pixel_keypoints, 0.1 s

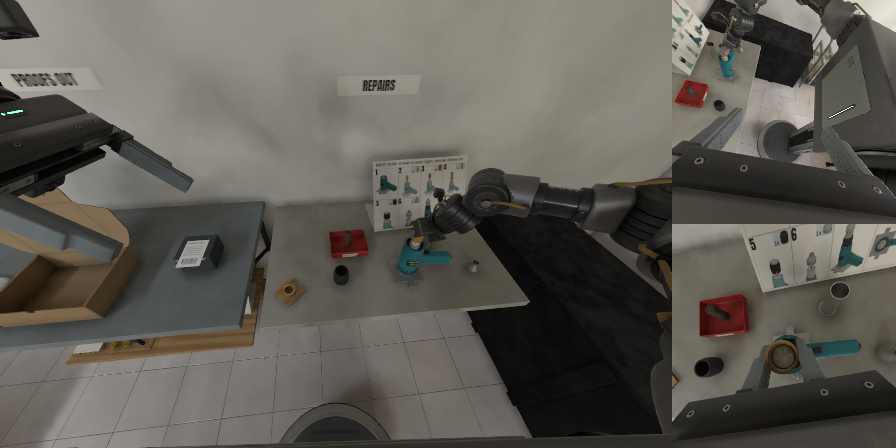R 266 29 725, -10 25 96, 98 -13 14, 34. L -195 -18 233, 74 53 41, 1 60 -80, 110. Base. Camera 1495, 0 -71 -71

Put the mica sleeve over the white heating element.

R599505520577517520582517514 L156351499 B500500500
